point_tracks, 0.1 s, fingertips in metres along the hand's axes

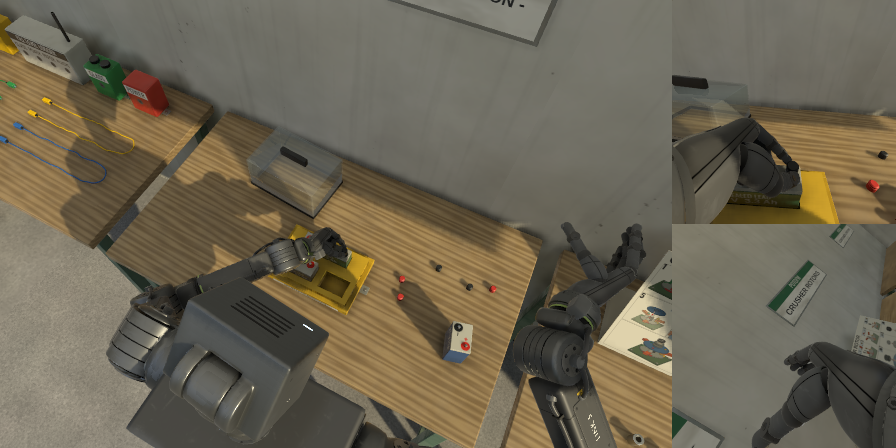R 384 9 673, 3 -92 39, 100 4 3, 81, tips 13 -10 103, 18 89 104, 3 90 105, -11 90 102, -24 88 86. L 17 66 1226, 69 43 58, -11 86 -50, 5, tips 13 -25 104, 14 -49 106, 5 -37 57, -8 -35 50, -18 -34 46. Base. Camera 1187, 0 -50 -86
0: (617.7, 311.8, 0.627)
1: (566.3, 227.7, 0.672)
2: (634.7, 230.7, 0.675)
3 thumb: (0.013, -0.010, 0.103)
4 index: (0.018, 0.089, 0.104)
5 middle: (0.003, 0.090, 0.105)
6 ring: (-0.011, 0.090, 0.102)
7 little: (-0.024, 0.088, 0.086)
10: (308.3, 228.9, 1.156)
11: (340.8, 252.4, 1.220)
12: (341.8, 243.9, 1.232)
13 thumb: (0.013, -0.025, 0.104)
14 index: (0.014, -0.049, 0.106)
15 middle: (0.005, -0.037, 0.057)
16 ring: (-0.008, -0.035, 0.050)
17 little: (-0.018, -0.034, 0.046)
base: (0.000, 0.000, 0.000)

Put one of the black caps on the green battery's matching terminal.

0: (617.6, 311.7, 0.627)
1: (566.2, 227.7, 0.672)
2: (634.7, 230.6, 0.675)
10: (308.2, 229.5, 1.160)
11: (340.7, 252.0, 1.224)
12: (341.5, 245.3, 1.234)
13 thumb: (0.014, -0.032, 0.103)
14 index: (0.014, -0.043, 0.104)
